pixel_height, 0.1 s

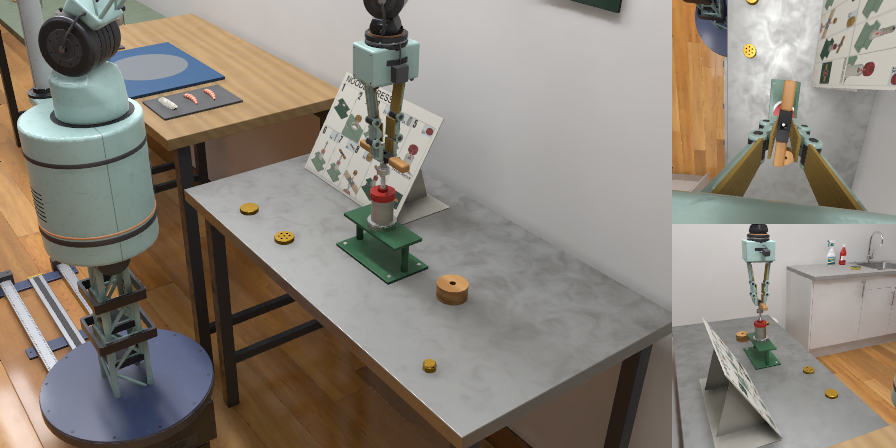R 101 745 1626, 0 100 0, 85 0 53, 23. Camera 1030, 0 50 87, 100 1 0

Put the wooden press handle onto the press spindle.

R383150277499499500477
